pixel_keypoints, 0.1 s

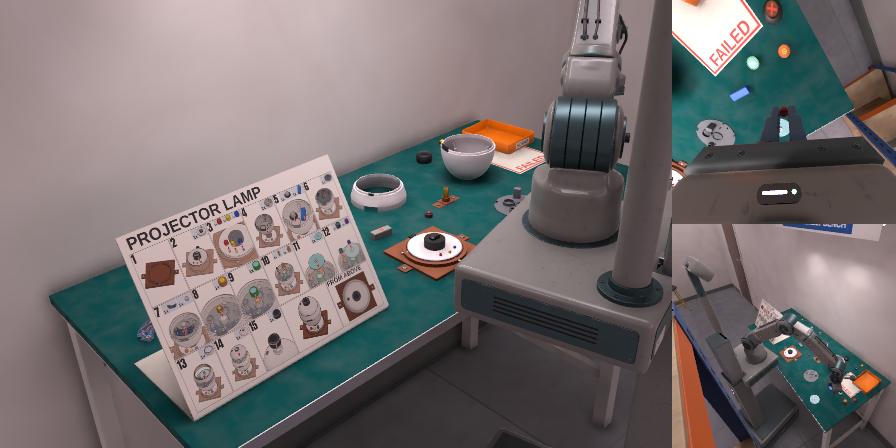R 610 -238 1735, 5 88 47, 99 -10 8, 12. Base. Camera 790, -5 -88 -48

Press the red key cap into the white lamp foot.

R760275500750349500758348500 B500500500
